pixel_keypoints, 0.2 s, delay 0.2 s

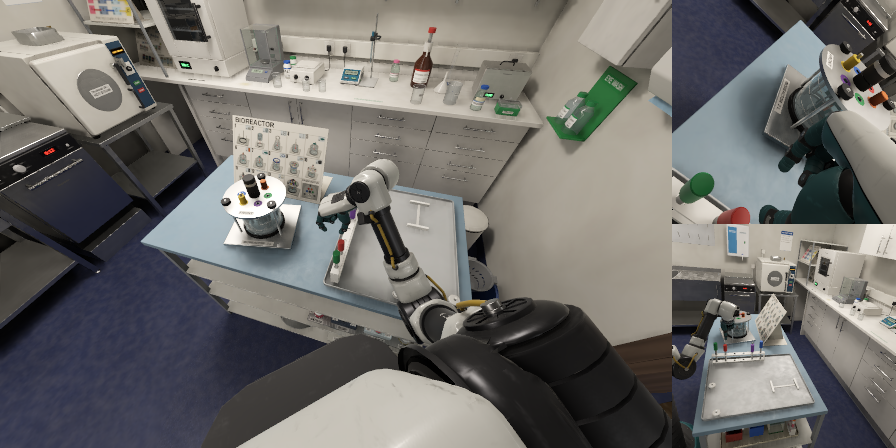R -9 15 653, 0 63 78, -98 -15 12, 20, tips 15 22 124, 15 72 125, 7 43 74, -10 40 66, -22 39 59. Base. Head -25 50. Camera 688, 0 -64 -77

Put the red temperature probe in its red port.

R505470499512515496498511497t500500500i500500500m500500500l500500500 B500500500 E501500
